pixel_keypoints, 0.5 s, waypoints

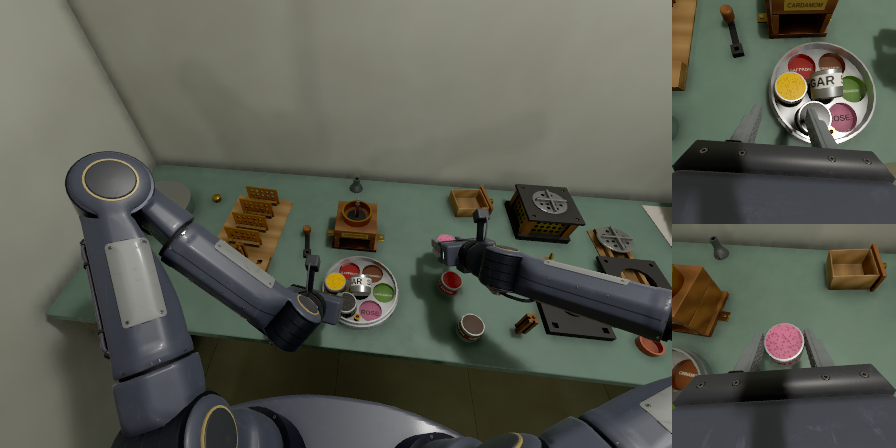R 279 45 783, -9 -16 98, 99 -10 8, 51. L -26 160 710, 19 3 98, 96 21 -19, 57. Base. Head 7 49. Camera 720, 0 -65 -76

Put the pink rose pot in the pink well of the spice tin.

R619561394569555387590536411 L398620503449611484416585505 B500500500
